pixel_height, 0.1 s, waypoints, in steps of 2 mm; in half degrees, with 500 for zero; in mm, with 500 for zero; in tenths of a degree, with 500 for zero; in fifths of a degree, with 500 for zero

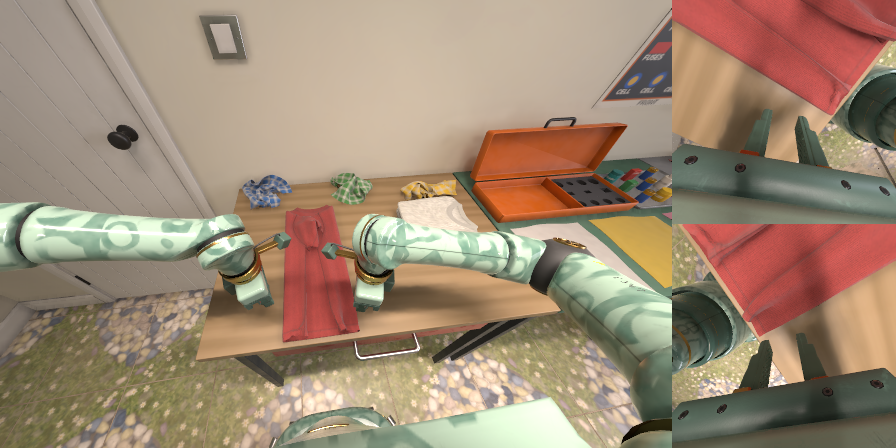R 58 485 213, -6 100 -1, 16 2 99, 32. L -158 480 221, 8 100 6, 43 2 -90, 30. Base. Head -8 48. Camera 1348, 0 74 67, 100 0 0

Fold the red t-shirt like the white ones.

R359300429501490500500 L269299431498510500500 B500500500 E497503
